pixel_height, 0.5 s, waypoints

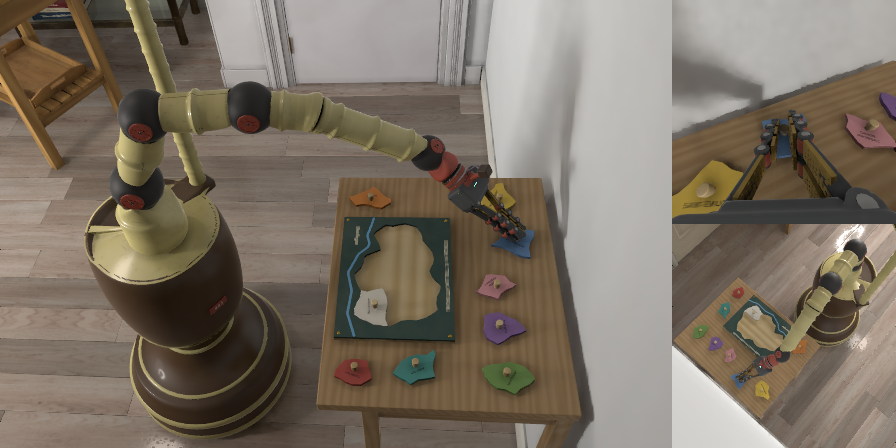R 329 1198 949, 72 56 -40, -48 -1 -88, 13. Camera 1239, -6 77 64, 100 8 0

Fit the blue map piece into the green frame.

R517216087500500500487
